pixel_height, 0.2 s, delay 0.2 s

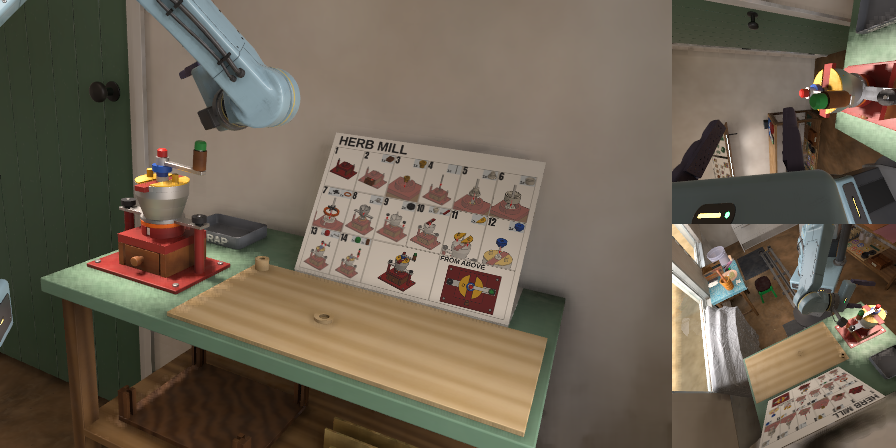R -212 124 944, -60 28 75, 43 90 1, 72. Base. Camera 429, 2 30 95, 100 -7 0

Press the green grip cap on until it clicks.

R206166219502512542500 B500500500
